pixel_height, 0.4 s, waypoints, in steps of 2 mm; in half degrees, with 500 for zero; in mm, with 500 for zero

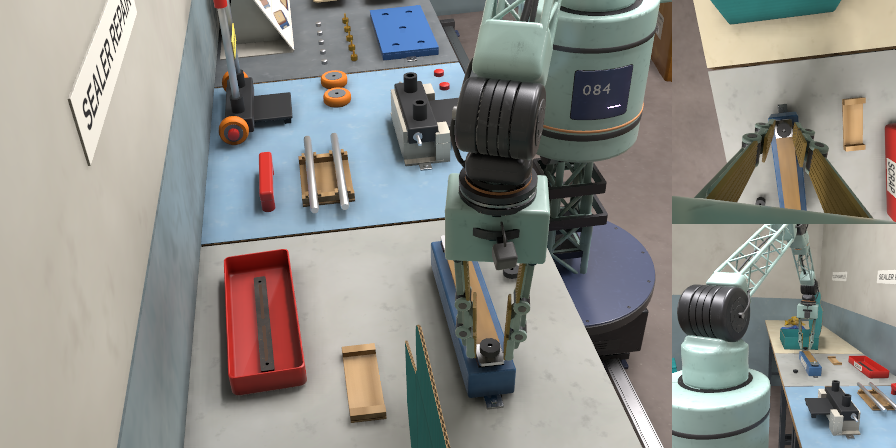R 149 790 787, 0 100 0, -99 0 17, 36. Camera 1684, -5 59 80, 100 8 0

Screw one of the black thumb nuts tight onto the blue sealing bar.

R489337447500481500500
